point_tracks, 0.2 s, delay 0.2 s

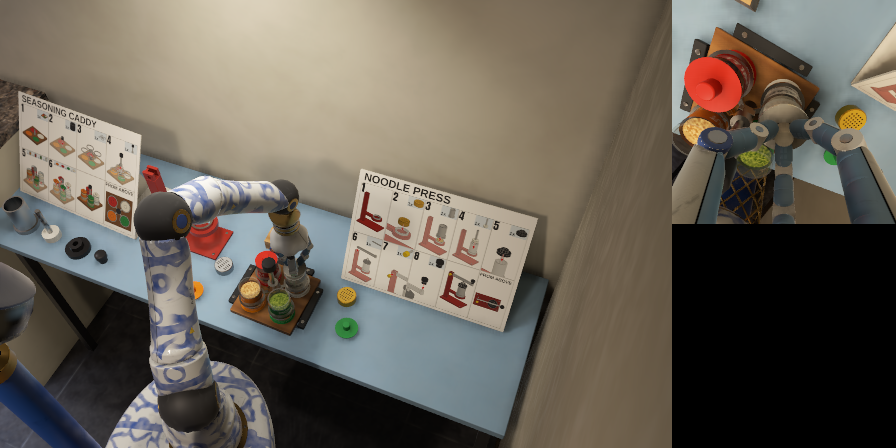R -101 96 1597, 6 61 79, 90 31 -30, 13, tips 0 -15 145, 13 7 146, -12 7 146. Base. Camera 2195, -5 -61 -79
0: (287.4, 233.1, 1.502)
1: (287.1, 260.7, 1.602)
2: (299.1, 265.2, 1.592)
3: (0.000, -0.015, 0.145)
4: (0.013, 0.007, 0.146)
5: (-0.012, 0.007, 0.146)
base: (0.000, 0.000, 0.000)

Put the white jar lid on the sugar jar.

0: (287.1, 236.3, 1.509)
1: (289.0, 264.4, 1.607)
2: (296.3, 267.1, 1.601)
3: (0.000, -0.009, 0.143)
4: (0.004, 0.002, 0.141)
5: (-0.004, 0.002, 0.142)
